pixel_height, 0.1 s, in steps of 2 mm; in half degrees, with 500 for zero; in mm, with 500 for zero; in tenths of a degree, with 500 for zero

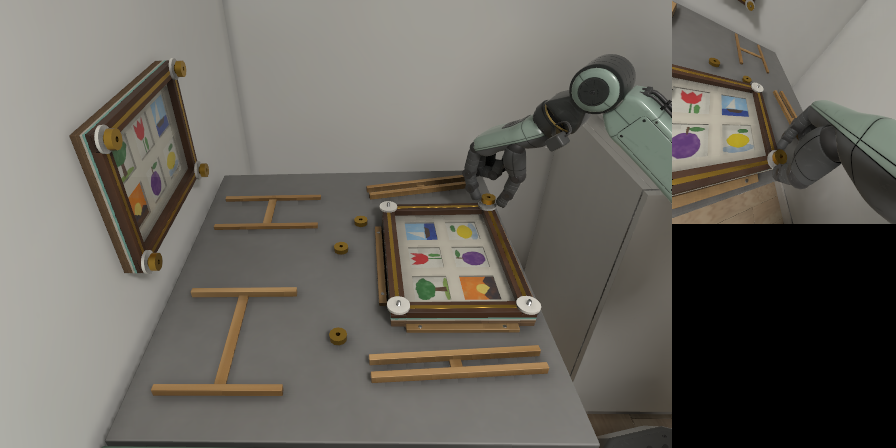R 262 471 738, -2 100 2, -74 -3 67, 15, tips 15 33 149, 25 79 150, 8 54 84, -13 50 75. Base. Camera 1306, -2 58 81, 100 4 0

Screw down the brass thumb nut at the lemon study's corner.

R488193418500500500489t486508499i513492499m500500499r500500500 B500500500
